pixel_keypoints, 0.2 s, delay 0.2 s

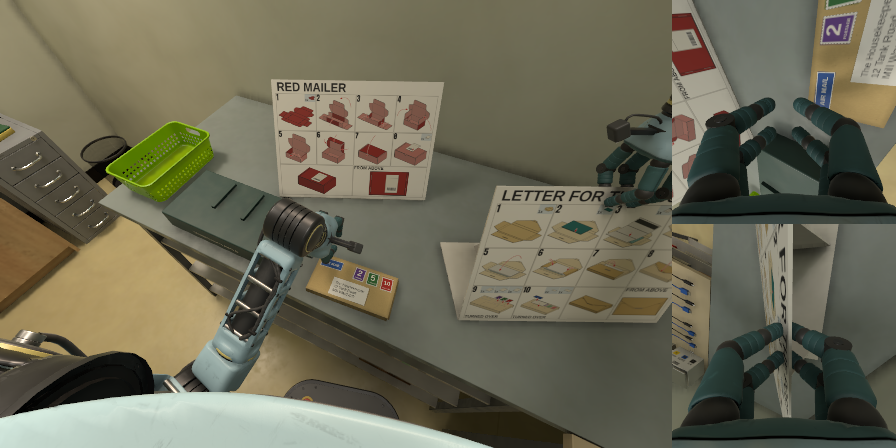R 473 -43 446, -1 76 65, 3 -65 76, 0, tips 19 -7 129, 19 7 130, -19 7 130, -19 -6 130. L -18 32 599, 19 12 97, -32 94 -6, 18, tips 19 17 131, 19 -17 131, -19 -17 131, -19 17 131. Base. Head 10 54. Camera 1393, 0 -58 -81

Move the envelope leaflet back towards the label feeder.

R835354520783465514773455514t500511494i500480488m500477486r500522487 L477513500488534499495506500i500500500m500500500r500499500 B500500500
